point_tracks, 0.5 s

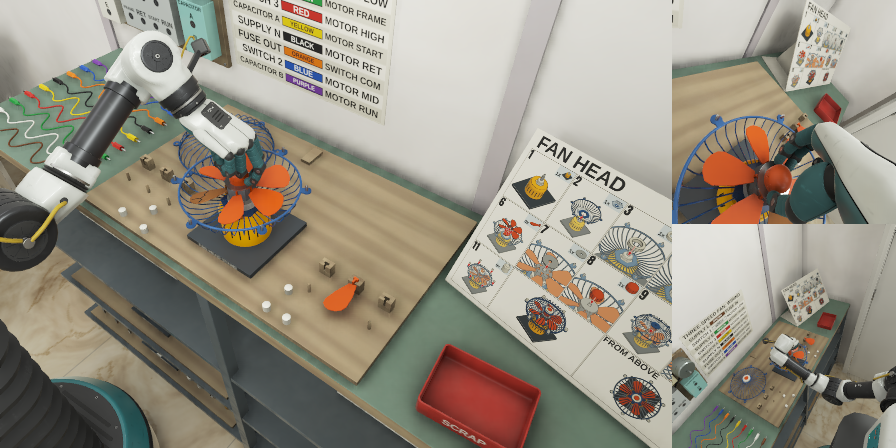R -166 -87 865, -1 68 73, 94 25 -21, 30, tips 14 24 125, 24 69 126, 6 69 126, -10 40 66, -21 39 60. Base. Camera 731, 1 -69 -72
0: (227.4, 111.9, 0.777)
1: (224.1, 168.1, 0.870)
2: (250.6, 174.8, 0.859)
3: (0.014, 0.024, 0.125)
4: (0.024, 0.069, 0.126)
5: (0.006, 0.069, 0.126)
6: (-0.010, 0.040, 0.066)
7: (-0.021, 0.039, 0.060)
base: (0.000, 0.000, 0.000)

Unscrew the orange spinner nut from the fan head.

0: (227.2, 111.6, 0.778)
1: (227.3, 171.8, 0.864)
2: (246.5, 171.4, 0.865)
3: (0.017, 0.042, 0.120)
4: (0.022, 0.060, 0.124)
5: (0.006, 0.061, 0.123)
6: (-0.010, 0.040, 0.063)
7: (-0.020, 0.039, 0.057)
